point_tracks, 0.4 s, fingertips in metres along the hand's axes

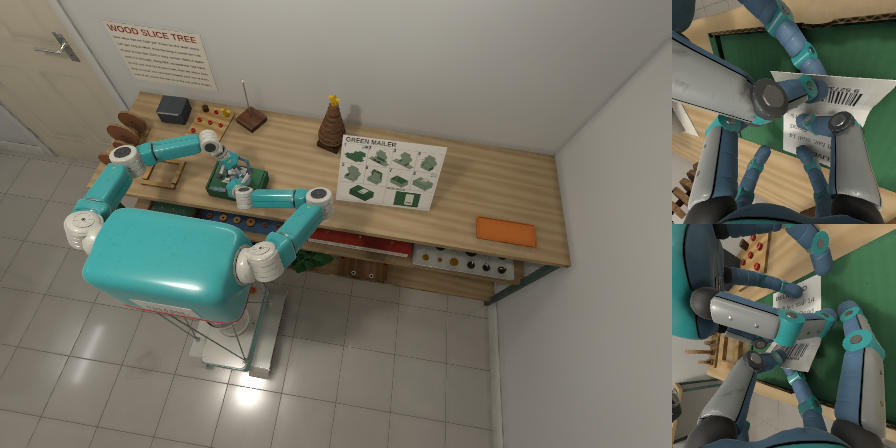R -441 -172 1495, -47 -36 80, 10 89 45, 0, tips 0 -5 123, 76 0 121, 0 5 123, -83 0 119. L -405 -221 1523, 37 43 82, -78 62 2, 44, tips 0 26 121, 32 0 123, 0 -31 123, -30 0 122. Base. Camera 2176, 5 -44 -90
0: (238.0, 190.3, 1.399)
1: (230.3, 180.1, 1.491)
2: (231.4, 184.5, 1.500)
3 thumb: (0.000, -0.005, 0.123)
4 index: (0.076, 0.000, 0.121)
5 middle: (0.000, 0.005, 0.123)
6 ring: (-0.083, 0.000, 0.119)
10: (223.5, 155.2, 1.424)
11: (235.1, 176.4, 1.524)
12: (246.7, 167.0, 1.523)
13 thumb: (0.000, 0.026, 0.121)
14 index: (0.032, 0.000, 0.123)
15 middle: (0.000, -0.031, 0.123)
16 ring: (-0.030, 0.000, 0.122)
base: (0.000, 0.000, 0.000)

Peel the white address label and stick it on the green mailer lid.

0: (237.6, 190.3, 1.395)
1: (229.5, 179.5, 1.485)
2: (230.9, 185.3, 1.497)
3 thumb: (0.000, -0.011, 0.123)
5 middle: (0.000, 0.009, 0.124)
6 ring: (-0.082, 0.000, 0.120)
10: (224.3, 157.5, 1.438)
11: (234.6, 179.5, 1.537)
12: (248.7, 168.1, 1.536)
13 thumb: (0.000, 0.041, 0.126)
15 middle: (0.000, -0.032, 0.123)
16 ring: (-0.035, 0.000, 0.125)
